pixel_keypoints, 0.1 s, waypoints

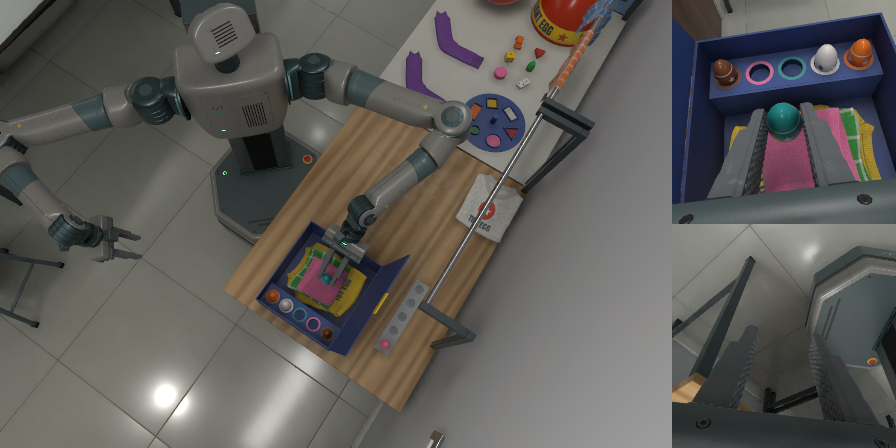R -637 74 1512, 33 22 92, -17 -94 29, 51. L -28 164 1433, -40 77 49, -83 -53 15, 33. Base. Camera 1586, 1 -30 -95

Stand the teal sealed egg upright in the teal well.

R272522500301549500300517500 L488565497467602496479614497 B500500500
